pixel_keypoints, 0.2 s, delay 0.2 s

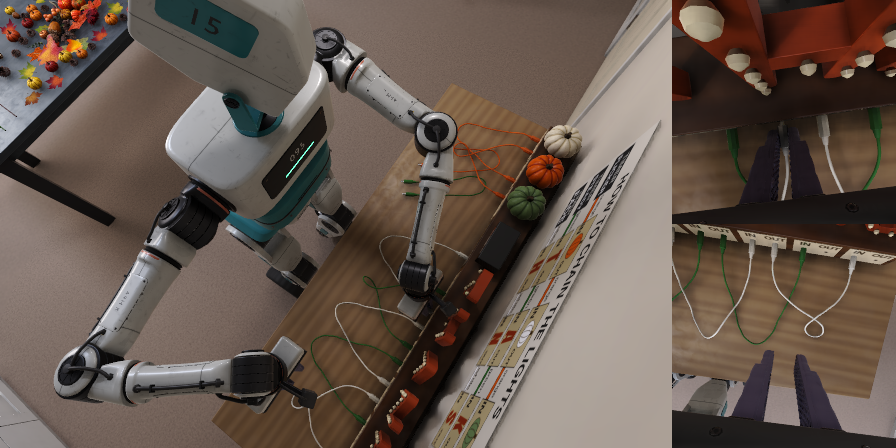R -93 322 845, 14 35 93, -57 79 -21, 26. L 241 225 1052, 28 45 85, -58 79 -22, 12. Base. Camera 1123, -9 -32 -94

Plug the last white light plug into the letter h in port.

R441722500 L590609493591633495595623493 B500500500
